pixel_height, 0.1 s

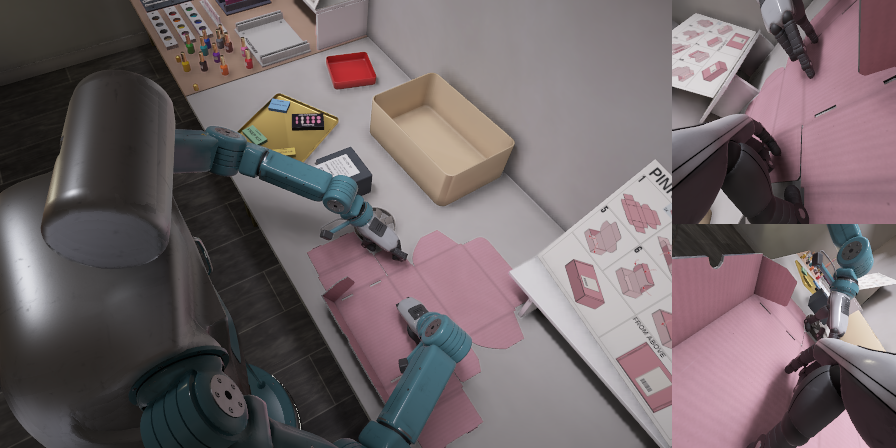R 177 1015 436, 12 99 6, -36 -2 93, 68, tips 16 -12 122, 15 99 125, 6 43 74. L 131 1031 640, 15 98 10, -87 8 48, 29, tips 16 -17 107, 16 -77 108, 6 -44 74. Base. Camera 1030, 1 81 58, 100 -1 0

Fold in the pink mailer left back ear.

R408332000497500501485t503504501i502492502m500501500 L384254000500500500501t501501500i500500500m500500500
